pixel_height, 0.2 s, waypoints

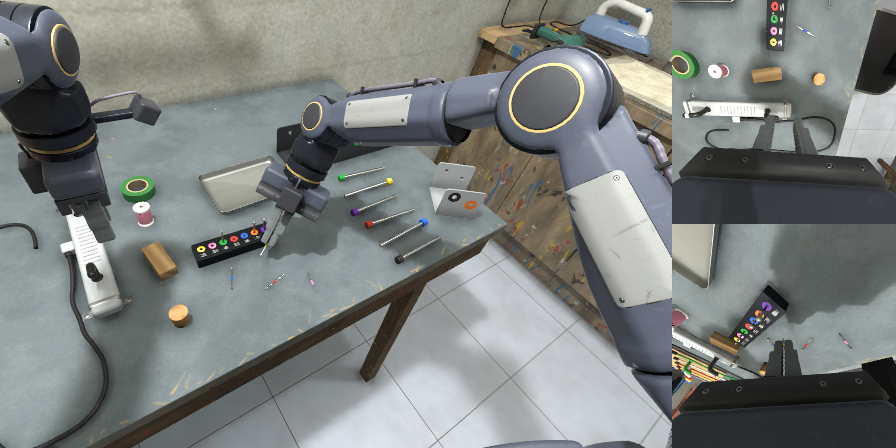R -48 496 431, -36 88 -32, 93 29 -24, 2. L -255 384 331, 0 100 -1, 51 -1 -86, 26. Camera 554, 10 72 69, 99 -14 0

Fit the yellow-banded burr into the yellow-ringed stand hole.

R264234065514488504498
